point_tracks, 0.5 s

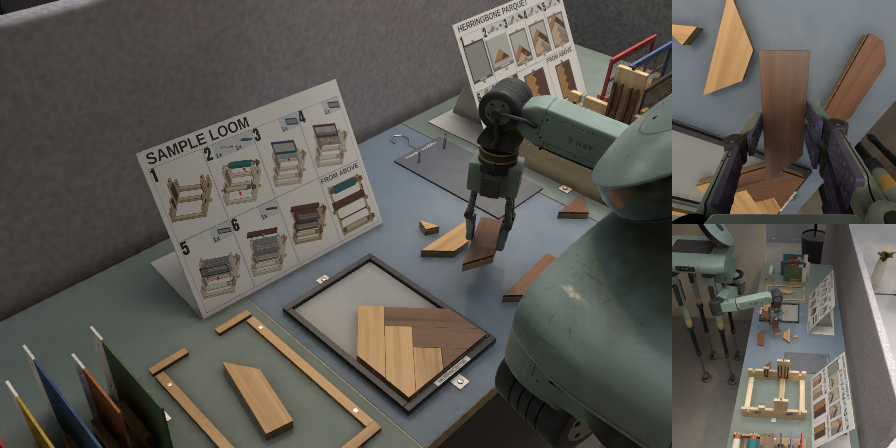R 267 15 1214, 0 83 56, 93 20 -30, 43. Base. Camera 1677, 0 -79 -62
0: (494.5, 172.8, 1.146)
1: (468.0, 228.0, 1.223)
2: (503.8, 235.5, 1.204)
base: (0.000, 0.000, 0.000)

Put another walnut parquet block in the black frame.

0: (448.1, 186.0, 1.118)
1: (428.6, 250.7, 1.172)
2: (454.0, 242.4, 1.194)
